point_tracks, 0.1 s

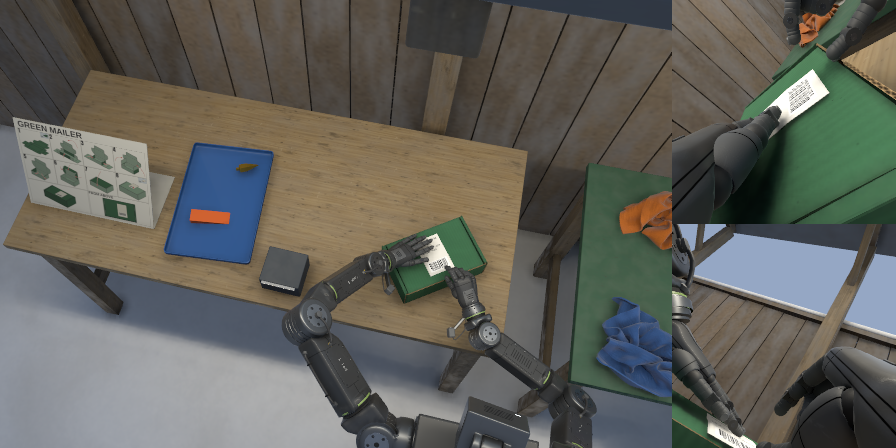R 314 137 1790, -36 -53 77, -11 -80 -60, 15, tips 13 18 104, 13 55 105, 5 36 61, -8 34 55, -18 34 47. L 212 116 1876, 23 28 93, -80 60 1, 27, tips 46 -87 62, 22 -122 80, 3 -131 83, -15 -123 81, -33 -103 71. Base. Camera 2594, -2 -43 -90
0: (469.0, 298.0, 1.698)
1: (446.5, 276.4, 1.800)
2: (446.5, 267.1, 1.779)
3: (0.013, 0.018, 0.104)
4: (0.013, 0.055, 0.105)
5: (0.005, 0.036, 0.061)
6: (-0.008, 0.034, 0.055)
7: (-0.018, 0.034, 0.047)
10: (401.8, 252.4, 1.765)
11: (400.6, 266.9, 1.877)
12: (413.4, 257.5, 1.876)
13: (0.046, -0.087, 0.062)
14: (0.022, -0.122, 0.080)
15: (0.003, -0.131, 0.083)
16: (-0.015, -0.123, 0.081)
17: (-0.033, -0.103, 0.071)
base: (0.000, 0.000, 0.000)

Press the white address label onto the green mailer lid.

0: (470.5, 300.7, 1.695)
1: (448.0, 278.4, 1.796)
2: (447.9, 270.3, 1.778)
3: (0.013, 0.023, 0.104)
4: (0.013, 0.054, 0.105)
5: (0.005, 0.036, 0.062)
7: (-0.017, 0.033, 0.050)
10: (401.9, 252.4, 1.771)
11: (401.6, 266.4, 1.882)
12: (410.2, 260.1, 1.883)
14: (0.022, -0.123, 0.076)
15: (0.003, -0.120, 0.095)
16: (-0.015, -0.117, 0.086)
